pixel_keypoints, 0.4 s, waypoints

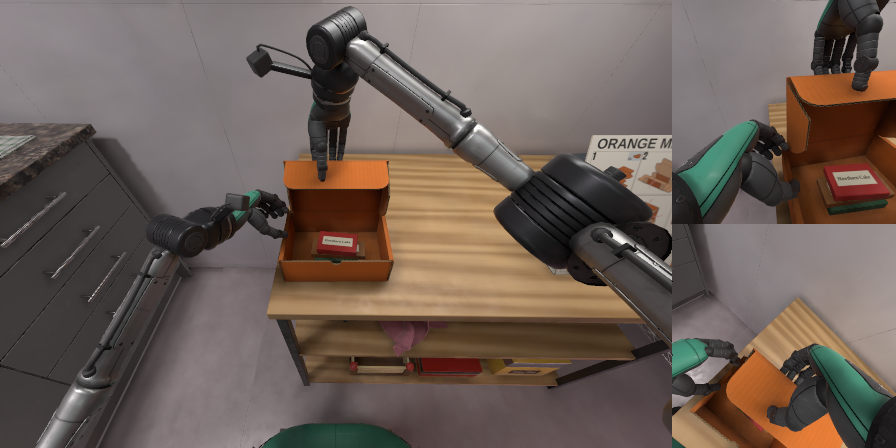R -31 -109 500, -1 89 46, -14 -46 88, 46, tips 15 14 125, 21 75 125, 4 75 125, -13 71 122, -27 73 109. L -118 -5 556, 58 37 72, 13 84 -53, 46, tips 15 -16 124, 21 -77 125, 4 -77 125, -13 -77 122, -27 -79 109. Base. Head 0 39. Camera 1285, 0 -68 -73

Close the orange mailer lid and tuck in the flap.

R483317502485422516482412490t500503500i500499501m500500500r500500500l500500500 L401467522447518522447485515t500500500i500500500m500500500r500500500l500500500 B500500500 E500500
